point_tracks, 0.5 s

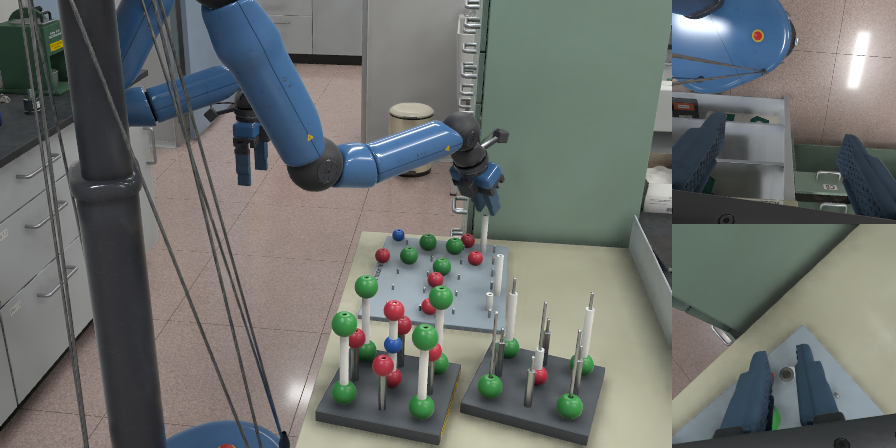R 320 -39 1674, 37 62 69, 73 27 -63, 23. L -186 -116 1772, 0 91 40, 27 -39 88, 94. Base. Camera 761, 0 -91 -41
0: (472.7, 166.4, 1.590)
1: (478.0, 201.8, 1.687)
2: (495.2, 207.1, 1.660)
10: (249.6, 119.3, 1.723)
11: (260.9, 163.0, 1.822)
12: (242.6, 179.9, 1.721)
base: (0.000, 0.000, 0.000)

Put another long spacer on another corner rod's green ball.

0: (471.6, 182.6, 1.604)
1: (477.0, 216.8, 1.701)
2: (494.0, 222.3, 1.674)
10: (249.6, 119.3, 1.723)
11: (260.9, 163.0, 1.822)
12: (242.7, 179.9, 1.721)
